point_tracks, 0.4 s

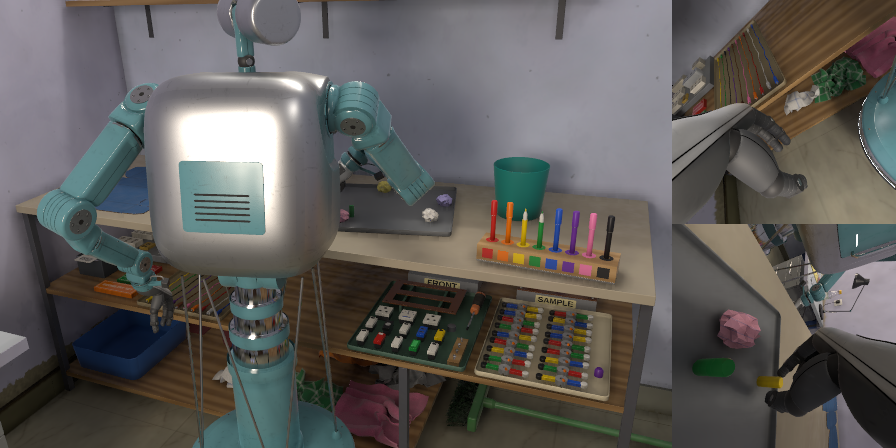R -34 -64 1889, -26 67 70, -80 25 -54, 13, tips 15 27 124, 15 66 126, 7 43 74. L -480 276 1728, -1 99 13, -20 13 -97, 46, tips 15 -16 124, 21 -77 125, 4 -77 125. Base. Camera 1456, -4 -92 -38
0: (334.2, 172.8, 1.805)
1: (328.3, 200.3, 1.898)
2: (319.3, 202.9, 1.880)
3: (0.015, 0.027, 0.124)
4: (0.015, 0.066, 0.126)
5: (0.007, 0.043, 0.074)
10: (159.2, 280.7, 1.712)
11: (154.7, 326.9, 1.696)
12: (166.0, 320.1, 1.760)
13: (0.015, -0.016, 0.124)
14: (0.021, -0.077, 0.125)
15: (0.004, -0.077, 0.125)
base: (0.000, 0.000, 0.000)

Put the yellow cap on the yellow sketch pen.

0: (334.2, 175.0, 1.807)
1: (327.0, 202.7, 1.898)
2: (320.7, 204.6, 1.885)
3: (0.015, 0.033, 0.124)
4: (0.016, 0.057, 0.126)
5: (0.006, 0.044, 0.074)
10: (159.2, 280.7, 1.712)
11: (154.7, 327.0, 1.696)
12: (166.0, 320.1, 1.760)
14: (0.021, -0.078, 0.125)
